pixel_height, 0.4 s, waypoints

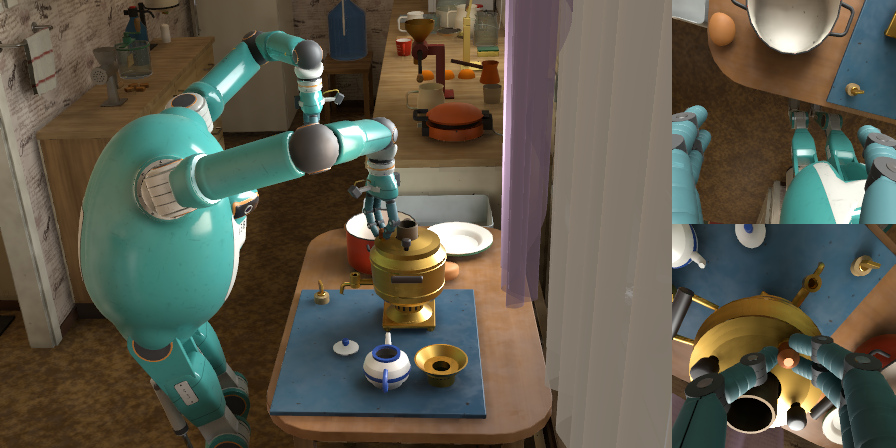R 60 839 1720, 0 100 0, -54 0 84, 8, tips 0 -12 145, 12 12 146, -12 13 147. L -97 734 2032, 1 100 0, 11 0 -99, 126, tips 0 75 145, 12 -74 147, -12 -74 147. Camera 1085, -2 43 90, 100 6 0

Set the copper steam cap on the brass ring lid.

R382230247500500500507t500496500i500504500m500504500 L314144351
